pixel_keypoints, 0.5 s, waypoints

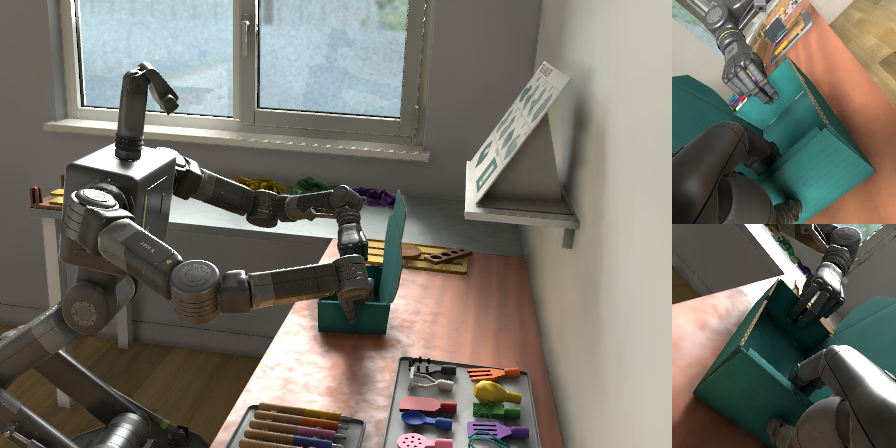R 37 210 1613, 11 83 55, 1 -55 83, 4, tips 16 38 122, 23 57 123, 6 58 124, -11 43 57, -22 42 51. L 35 137 1837, 11 99 3, 0 -3 100, 4, tips 16 -35 123, 22 -54 123, 5 -55 123, -10 -44 57, -22 -42 51. Base. Camera 731, 4 -95 -30

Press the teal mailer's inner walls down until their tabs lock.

R510594488515646505515637499t504528486i499488496m499483491r500500499l501500501 L507515518511583500511582504t504467484i499511495m501513493r500501499l500500500 B500500500
